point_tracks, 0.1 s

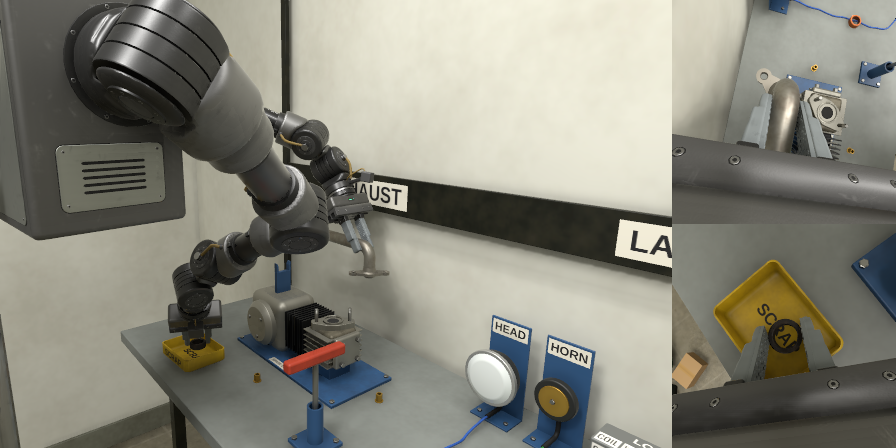R -322 266 1120, -16 68 72, 96 -5 26, 35. L 60 49 1094, 36 90 -25, -77 13 -63, 27. Camera 561, 1 -98 -22
0: (194.0, 309.0, 1.034)
1: (184.4, 338.8, 1.112)
2: (208.7, 336.1, 1.127)
10: (342.3, 197.9, 1.123)
11: (353.7, 246.4, 1.079)
12: (368.8, 243.1, 1.108)

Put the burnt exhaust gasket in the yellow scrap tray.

0: (194.4, 318.9, 1.037)
1: (192.7, 346.6, 1.121)
2: (201.6, 345.5, 1.126)
10: (342.3, 197.4, 1.123)
11: (358.1, 245.0, 1.087)
12: (364.5, 243.6, 1.099)
